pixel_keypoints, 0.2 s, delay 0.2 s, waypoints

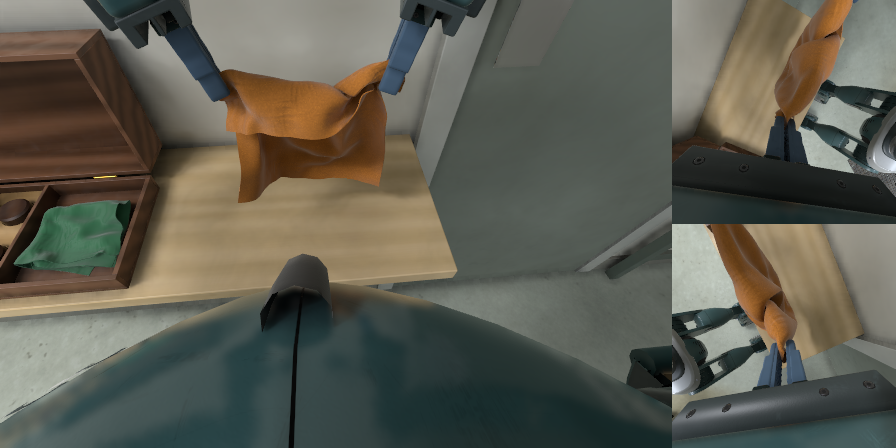R 60 -158 331, -25 53 81, 14 -81 57, 8. L -125 -145 319, 25 49 84, 32 78 -54, 3. Base. Head -5 55. Camera 1306, 0 -57 -82

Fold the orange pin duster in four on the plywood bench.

R616087407549272437550253432 L240089401359284426357263438 B500500500
